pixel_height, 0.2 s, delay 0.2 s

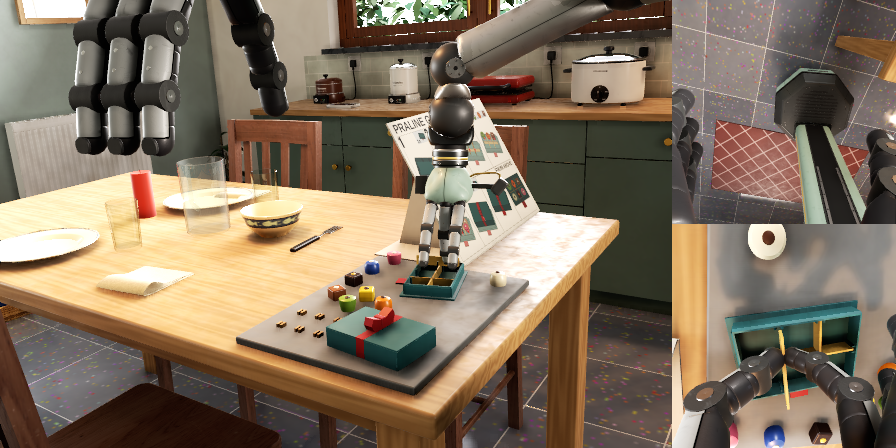R 165 364 1039, -7 98 -18, -34 -19 -92, 0, tips 0 -9 145, 23 82 143, 0 7 147, -23 83 142. L -81 36 403, 0 100 0, 44 0 90, 126, tips 0 76 145, 23 -74 147, 0 -74 147, -23 -74 147. Base. Camera 424, -2 28 96, 100 7 0

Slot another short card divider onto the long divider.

R446254059502500500501t500506497i500500500m500492496r500501500 L209106388 B500500500
